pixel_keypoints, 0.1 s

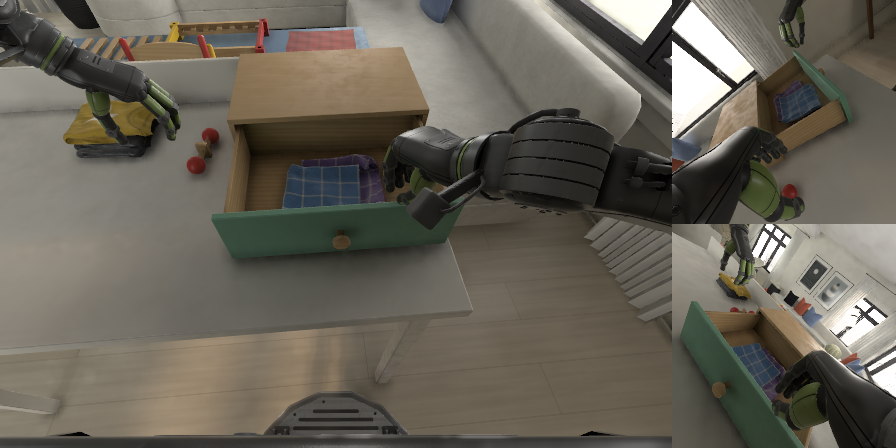R 91 -49 459, -11 40 91, -46 -83 31, 8, tips 15 35 124, 21 58 125, 4 59 125, -13 59 122, -28 61 109. L -327 -154 543, 0 59 81, -98 17 -13, 64, tips 15 -7 124, 21 -86 125, 4 -87 125, -13 -86 122, -27 -89 109. Base. Head 0 54. Camera 1378, 0 -59 -81

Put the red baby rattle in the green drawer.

R589369498563458500554439497t500501501i500500500m500500500r500500500 L267264502285371502332362501t500500500i500500500m500500500r500500500l499500500 B493547453
